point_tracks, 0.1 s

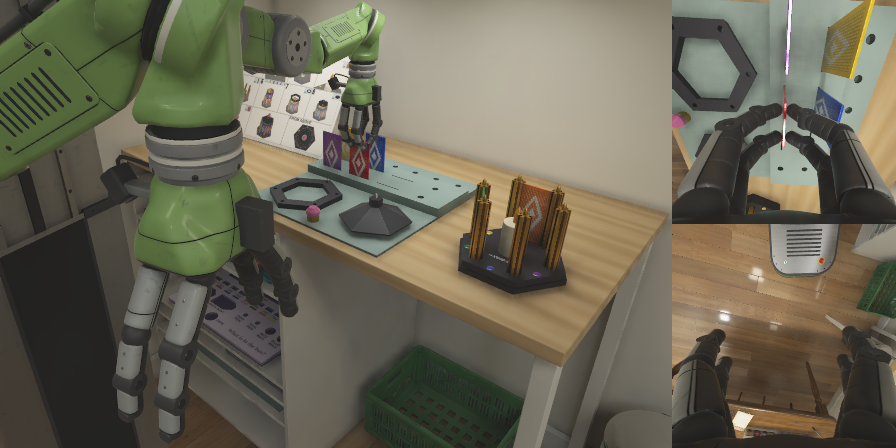R -91 96 410, -1 89 46, 45 -41 79, 126, tips 18 -74 147, 18 74 147, -18 74 147, -18 -74 147. L 56 -190 1206, -1 88 47, 65 -35 68, 4, tips 18 10 146, 18 -10 147, -18 -9 147, -18 10 147. Base. Camera 501, 1 -89 -46
0: (202.5, 207.7, 0.355)
1: (150.4, 409.3, 0.352)
2: (270.0, 296.8, 0.468)
3: (0.018, -0.074, 0.147)
4: (0.018, 0.074, 0.147)
5: (-0.018, 0.074, 0.147)
6: (-0.018, -0.074, 0.147)
10: (360.7, 88.5, 1.150)
11: (362.2, 139.5, 1.214)
12: (355.9, 142.0, 1.197)
13: (0.018, 0.010, 0.146)
14: (0.018, -0.010, 0.147)
15: (-0.018, -0.009, 0.147)
16: (-0.018, 0.010, 0.147)
base: (0.000, 0.000, 0.000)

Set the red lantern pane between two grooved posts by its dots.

0: (202.3, 207.8, 0.355)
1: (150.4, 409.5, 0.352)
2: (270.0, 296.9, 0.468)
10: (360.6, 88.6, 1.150)
11: (361.7, 139.7, 1.212)
12: (356.3, 141.9, 1.199)
13: (0.018, 0.005, 0.146)
14: (0.018, -0.005, 0.147)
15: (-0.018, -0.004, 0.147)
16: (-0.018, 0.005, 0.147)
